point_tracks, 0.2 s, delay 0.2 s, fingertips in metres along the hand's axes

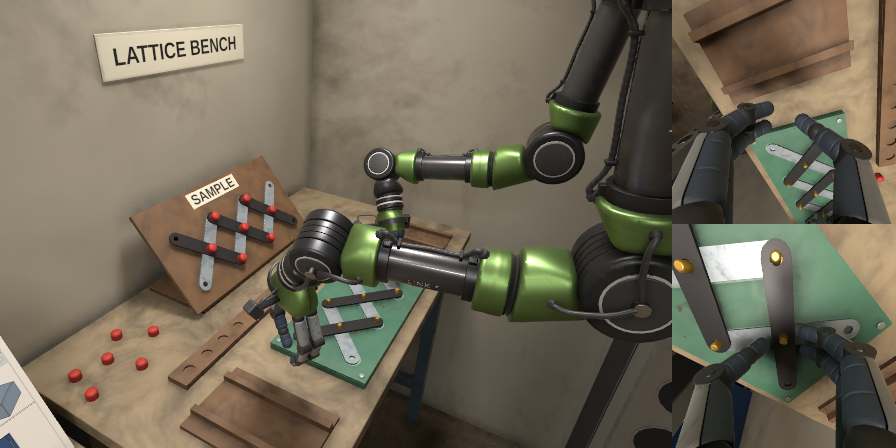R 114 99 1057, -6 86 50, -30 -49 82, 32, tips 0 -25 145, 12 25 147, -12 25 147. L -69 202 730, -3 89 45, -62 -37 69, 24, tips 0 21 145, 12 -19 146, -12 -21 146. Base. Camera 613, 5 -88 -47
0: (389.4, 220.8, 0.997)
1: (387.6, 271.1, 1.036)
2: (379.0, 258.5, 1.078)
3 thumb: (0.000, -0.025, 0.145)
4 index: (0.012, 0.025, 0.147)
5 middle: (-0.012, 0.025, 0.147)
10: (292.4, 285.6, 0.676)
11: (285.8, 339.1, 0.745)
12: (300.5, 354.1, 0.715)
13 thumb: (0.000, 0.021, 0.145)
14 index: (0.012, -0.019, 0.146)
15 middle: (-0.012, -0.021, 0.146)
base: (0.000, 0.000, 0.000)

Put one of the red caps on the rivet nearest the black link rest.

0: (397.4, 204.2, 1.008)
1: (392.3, 255.1, 1.044)
2: (390.5, 242.6, 1.091)
3 thumb: (0.000, -0.026, 0.145)
4 index: (0.012, 0.024, 0.147)
10: (296.7, 248.5, 0.795)
11: (294.2, 297.4, 0.866)
12: (299.8, 310.7, 0.828)
13 thumb: (0.000, 0.021, 0.146)
14 index: (0.012, -0.020, 0.147)
15 middle: (-0.012, -0.020, 0.147)
